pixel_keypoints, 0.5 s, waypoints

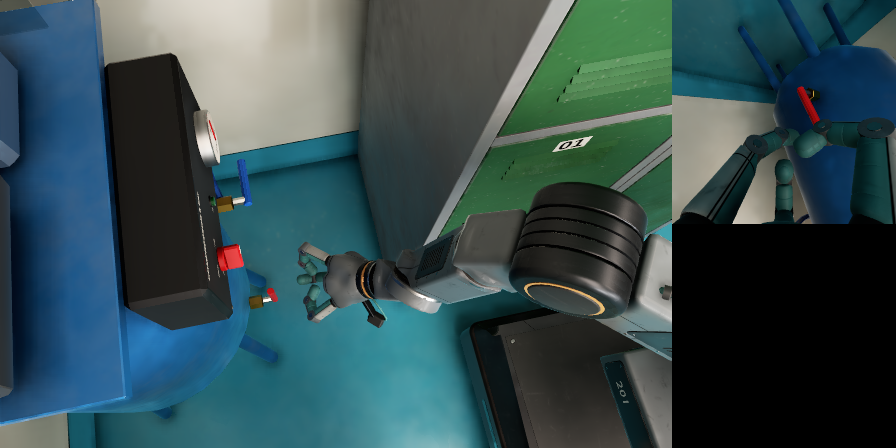R -53 96 978, -69 6 72, -71 13 -69, 17, tips 0 12 140, 17 10 108, -16 9 109. Camera 1468, 0 -32 -95

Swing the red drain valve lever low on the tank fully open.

R562593441512588445500593449t500489507i500500501m500500500
